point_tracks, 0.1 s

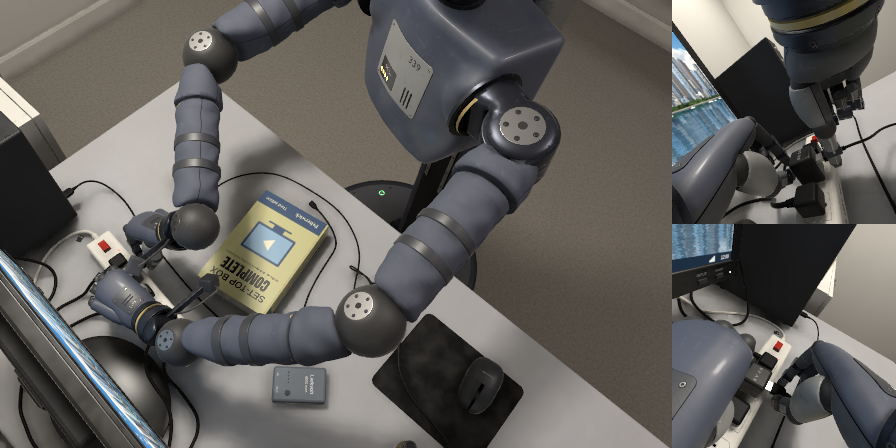R -349 65 1040, -23 59 77, -76 -60 24, 3, tips 15 34 125, 16 59 126, 7 45 63, -10 43 56, -22 42 51. L -389 107 1009, -46 3 89, 67 67 33, 0, tips 14 -37 125, 16 -56 126, 6 -43 74, -10 -40 66, -21 -39 59. Base. Camera 1028, 7 -47 -88
0: (142.3, 219.2, 0.947)
1: (149.0, 262.1, 1.037)
2: (140.5, 254.5, 1.043)
3: (0.015, 0.034, 0.125)
4: (0.016, 0.059, 0.126)
5: (0.007, 0.045, 0.063)
6: (-0.010, 0.043, 0.056)
7: (-0.022, 0.042, 0.051)
10: (125.7, 287.5, 0.903)
11: (121.1, 286.4, 1.013)
12: (112.1, 279.3, 1.006)
13: (0.014, -0.037, 0.125)
14: (0.016, -0.056, 0.126)
15: (0.006, -0.043, 0.074)
16: (-0.010, -0.040, 0.066)
17: (-0.021, -0.039, 0.059)
base: (0.000, 0.000, 0.000)

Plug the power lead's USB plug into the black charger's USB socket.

0: (141.3, 219.3, 0.947)
1: (148.0, 262.2, 1.037)
2: (140.7, 255.4, 1.042)
3: (0.018, 0.051, 0.119)
4: (0.019, 0.041, 0.118)
6: (-0.010, 0.043, 0.055)
10: (125.9, 287.3, 0.903)
11: (121.3, 286.2, 1.013)
12: (112.3, 279.1, 1.006)
13: (0.017, -0.038, 0.124)
16: (-0.010, -0.040, 0.067)
